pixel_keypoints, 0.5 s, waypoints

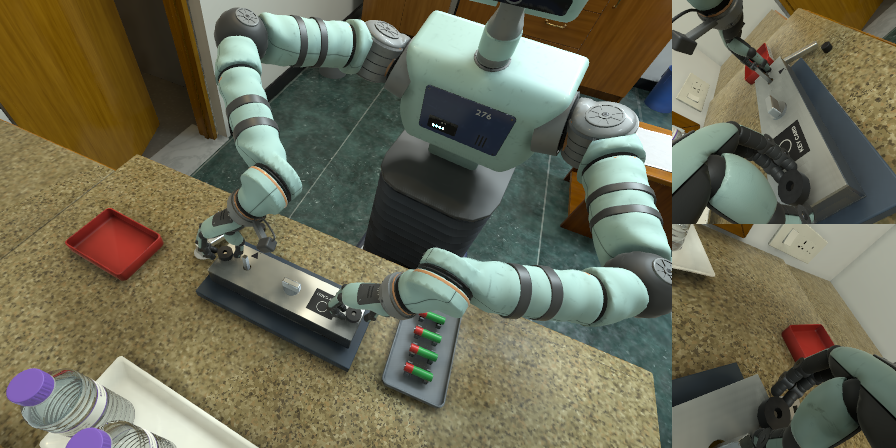R -206 53 658, -7 62 78, -100 -6 -4, 30, tips 13 18 105, 20 61 105, 6 61 105. L 33 153 603, -7 62 78, 98 21 -8, 31, tips 13 -18 104, 20 -61 106, 5 -61 105. Base. Camera 646, 8 -61 -79

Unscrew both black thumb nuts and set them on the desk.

R376479499395545493383536506t501512498i499493499m500493498 L527579501524639496511624505t501487497i499507499m500507499 B500500500
